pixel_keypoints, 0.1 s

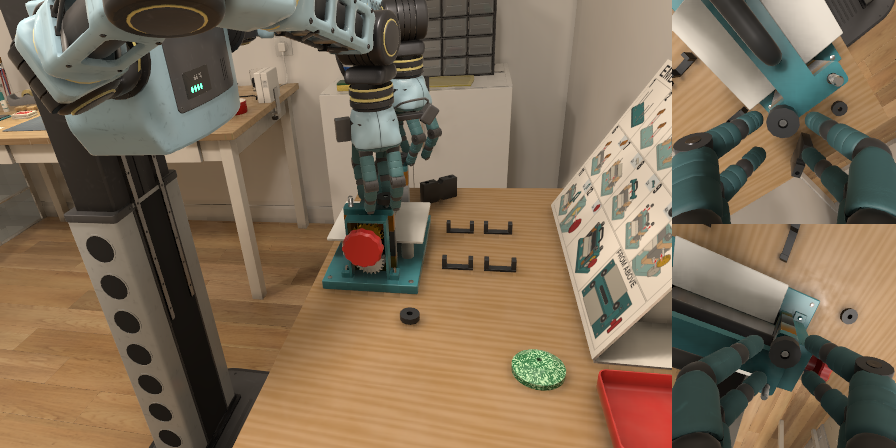R 63 -42 743, 10 88 46, 15 44 -88, 34, tips 19 -25 131, 19 26 131, -19 24 131, -19 -24 131. L 128 -129 897, 10 88 46, -58 -32 75, 35, tips 18 26 131, 19 -25 131, -19 -25 131, -19 25 131. Base. Camera 1257, -10 -88 -46

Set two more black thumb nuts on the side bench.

R531337504537446497535464511t500505500i500494500m500496500r500505500 L570289494567386493578397496t500494500i500505500m500505500r500495500 B500500500
